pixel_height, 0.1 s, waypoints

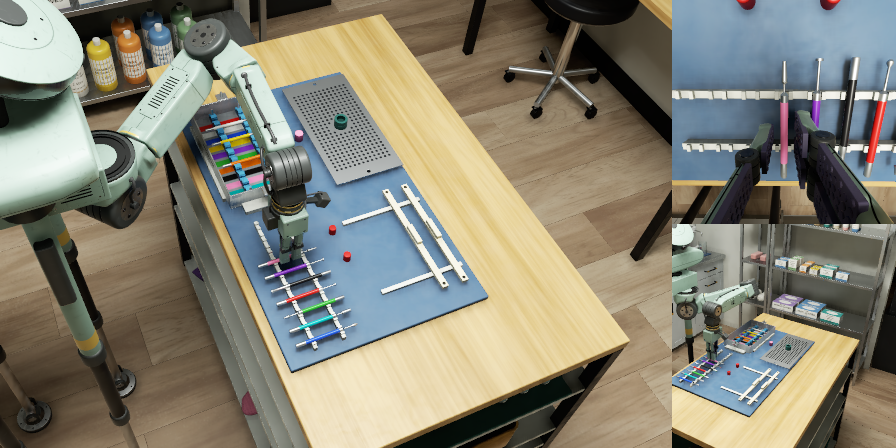R -25 1229 881, 0 100 0, 41 0 -91, 20. Base. Camera 1289, 5 79 61, 100 -6 0

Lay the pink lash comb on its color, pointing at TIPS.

R286250050500500500500 B500500500
